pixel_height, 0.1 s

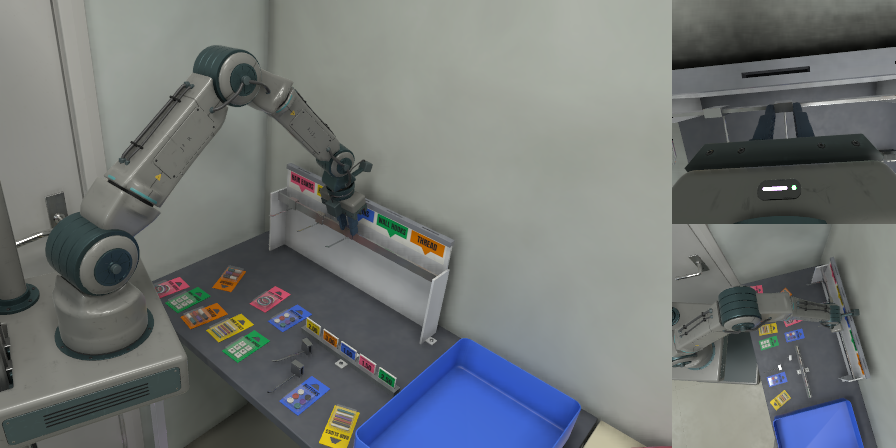R 90 708 1227, 23 94 25, 73 0 -68, 25. Base. Camera 906, 4 50 87, 100 -8 0

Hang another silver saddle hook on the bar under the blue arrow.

R348227197500499500517 B500500500
